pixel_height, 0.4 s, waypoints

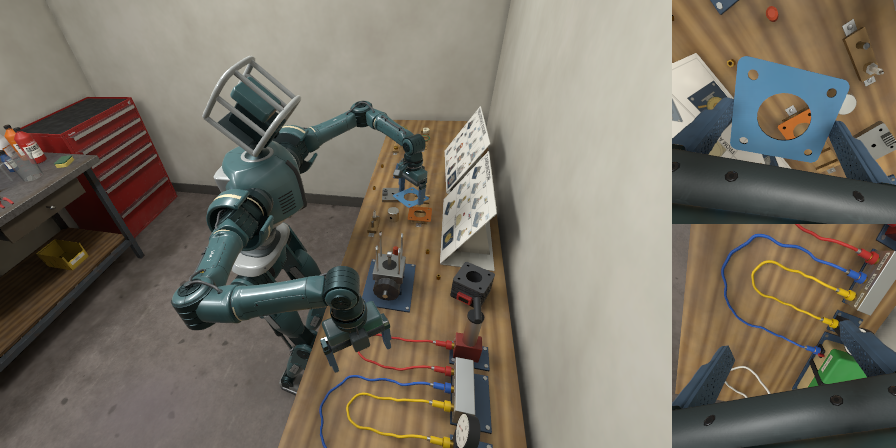R -9 683 394, 11 99 -4, 94 -9 34, 110. L 215 773 1086, 0 100 0, -50 0 87, 100. Base. Camera 992, -6 63 77, 100 9 0

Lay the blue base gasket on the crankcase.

R360353309 L401206264500548500498
